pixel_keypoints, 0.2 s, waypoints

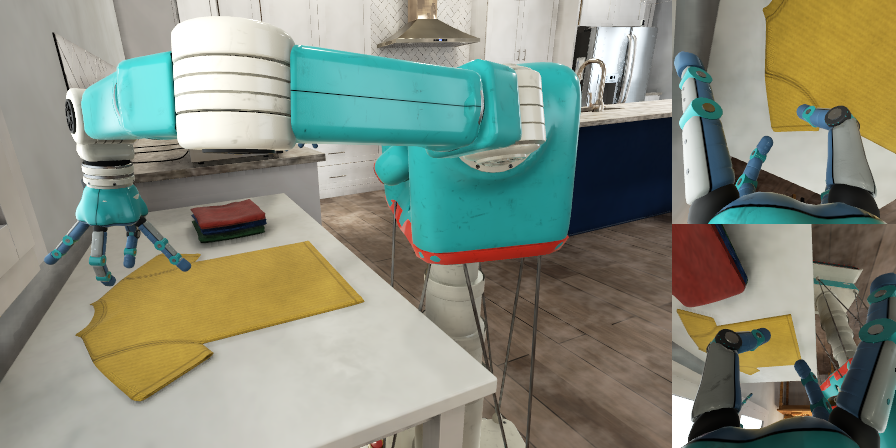R -121 -225 1089, 6 100 -2, 79 -6 -61, 42, tips 0 -29 123, 96 0 108, 0 27 123, -96 0 108. L -316 65 555, -8 95 31, -4 -31 95, 42, tips 0 28 123, 94 0 111, 0 -28 123, -94 0 110. Base. Camera 374, -6 -95 -32

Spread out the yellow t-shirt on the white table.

R451325493446390485461385495t500501500i500500501m500501500r500500501 L276446500295551503272580496t500500500i503500497m500499500r497500498 B500500500
